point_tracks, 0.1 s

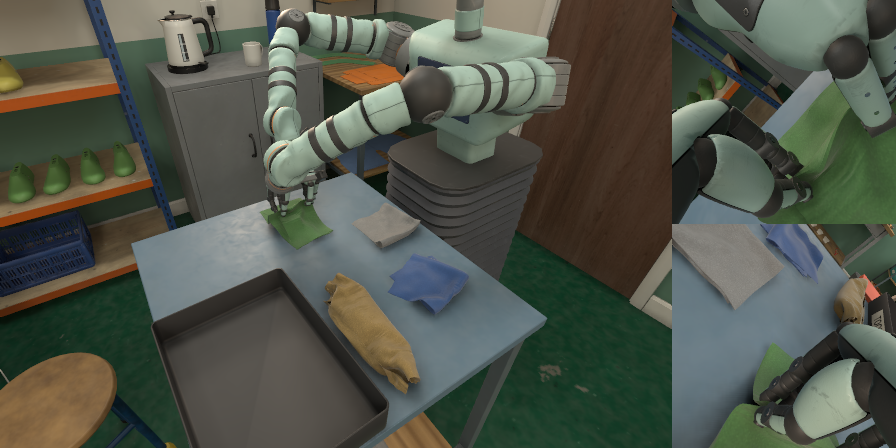R -66 -60 953, 1 80 60, 53 51 -68, 0, tips 13 27 105, 17 40 105, 2 41 105. L -135 -34 922, 1 79 61, 52 51 -68, 0, tips 13 -29 105, 18 -40 105, 2 -40 105. Base. Camera 576, -1 -80 -60
0: (306.4, 156.8, 0.881)
1: (307.0, 197.7, 0.960)
2: (310.8, 201.4, 0.946)
3: (0.013, 0.027, 0.105)
4: (0.017, 0.040, 0.105)
5: (0.002, 0.041, 0.105)
10: (274.7, 165.9, 0.849)
11: (281.9, 211.1, 0.915)
12: (278.4, 207.1, 0.929)
13: (0.013, -0.029, 0.105)
14: (0.018, -0.040, 0.105)
15: (0.002, -0.040, 0.105)
base: (0.000, 0.000, 0.000)

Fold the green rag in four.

0: (306.6, 155.7, 0.879)
1: (307.3, 196.7, 0.958)
2: (311.0, 200.4, 0.945)
3: (0.017, 0.056, 0.091)
4: (0.016, 0.023, 0.096)
5: (0.004, 0.033, 0.100)
10: (274.2, 164.3, 0.847)
11: (281.3, 209.7, 0.913)
12: (277.9, 205.8, 0.927)
13: (0.016, -0.059, 0.091)
14: (0.015, -0.021, 0.095)
15: (0.004, -0.032, 0.101)
